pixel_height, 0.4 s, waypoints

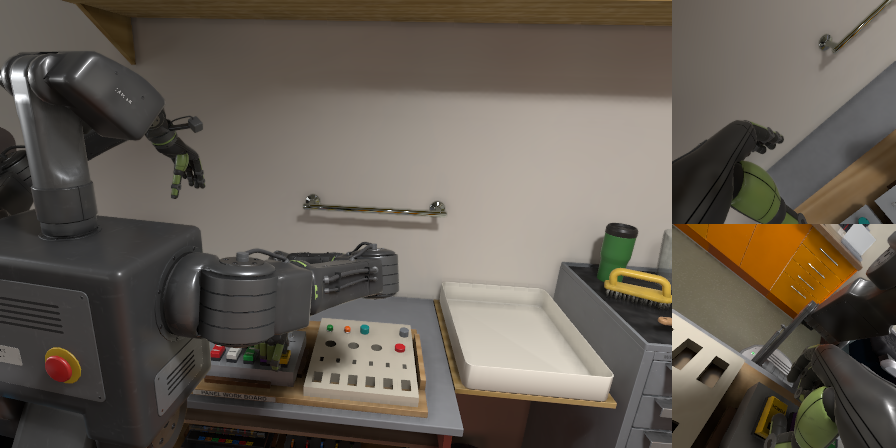R -111 607 813, 1 100 1, -12 1 -99, 25, tips 17 20 106, 17 75 108, 6 44 74, -10 41 66, -22 39 60. L -367 254 1026, 0 100 0, -22 0 -98, 96, tips 15 12 123, 21 -106 124, 4 -106 125, -13 -107 122, -28 -104 102. Base. Camera 681, 1 31 95, 100 -3 0

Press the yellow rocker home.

R279368058499499500502t500498502i500500500m500500500r500500500l500500499 L188188427 B500500500
